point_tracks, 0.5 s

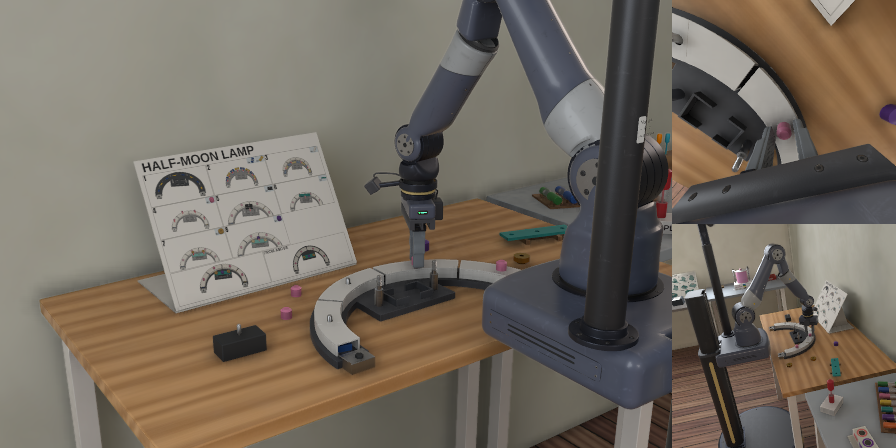R 153 63 1554, 1 95 32, -6 -32 95, 28. Base. Camera 612, -1 -95 -32
0: (417.0, 195.4, 1.516)
1: (417.8, 260.9, 1.531)
2: (413.9, 251.8, 1.577)
base: (0.000, 0.000, 0.000)

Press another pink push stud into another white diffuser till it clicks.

0: (414.5, 184.9, 1.507)
1: (415.2, 251.8, 1.519)
2: (410.6, 241.2, 1.573)
